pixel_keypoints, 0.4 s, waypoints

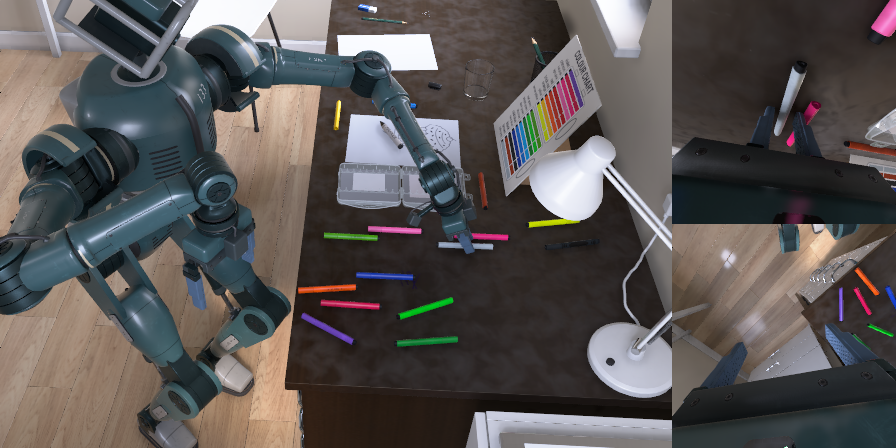R -179 86 1163, -2 72 70, 55 -57 61, 110. L 300 41 1640, 43 66 62, 5 -70 71, 27. Base. Camera 1937, 1 -72 -70

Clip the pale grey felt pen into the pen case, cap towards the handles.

R380499500361617500413542500 L613471501629518496631532504 B499500500
